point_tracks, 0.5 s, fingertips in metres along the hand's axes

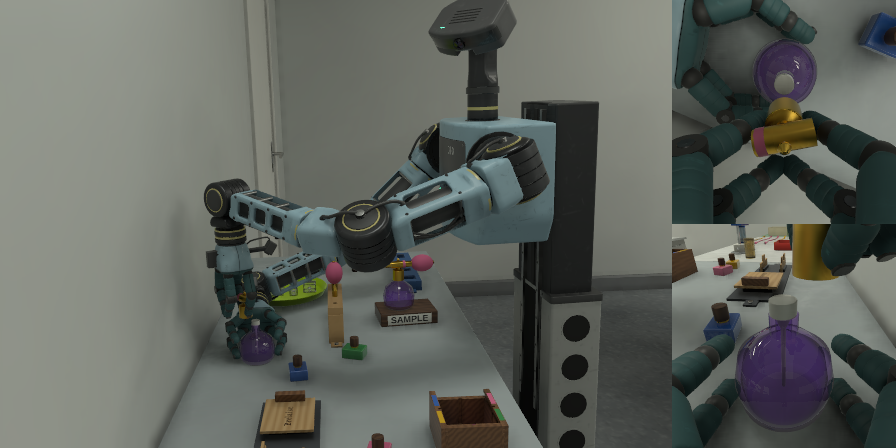R -159 241 1304, 13 40 -91, -99 6 -12, 67, tips 19 -42 131, 19 41 131, -19 41 131, -19 -41 131. L -195 166 1265, 4 98 21, 46 17 -87, 19, tips 19 18 131, 19 -17 131, -19 -6 130, -19 5 130. Base. Camera 531, -4 -98 -21
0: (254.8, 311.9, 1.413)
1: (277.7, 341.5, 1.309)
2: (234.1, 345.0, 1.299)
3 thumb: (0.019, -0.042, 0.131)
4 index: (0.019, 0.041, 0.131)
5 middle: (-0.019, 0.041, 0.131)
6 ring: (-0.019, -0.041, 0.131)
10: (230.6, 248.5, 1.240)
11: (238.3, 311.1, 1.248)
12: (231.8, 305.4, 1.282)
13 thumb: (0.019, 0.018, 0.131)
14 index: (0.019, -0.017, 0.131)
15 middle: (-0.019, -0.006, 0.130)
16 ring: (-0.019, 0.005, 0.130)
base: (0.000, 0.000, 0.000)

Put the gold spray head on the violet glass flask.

0: (255.0, 312.4, 1.413)
1: (271.9, 342.4, 1.308)
2: (240.4, 345.0, 1.301)
3 thumb: (0.019, -0.034, 0.131)
4 index: (0.019, 0.033, 0.131)
5 middle: (-0.019, 0.037, 0.131)
6 ring: (-0.019, -0.037, 0.131)
10: (230.6, 248.4, 1.240)
11: (237.1, 309.9, 1.255)
12: (233.0, 306.3, 1.276)
13 thumb: (0.019, 0.006, 0.127)
14 index: (0.019, 0.004, 0.122)
15 middle: (-0.019, 0.010, 0.122)
16 ring: (-0.019, -0.010, 0.121)
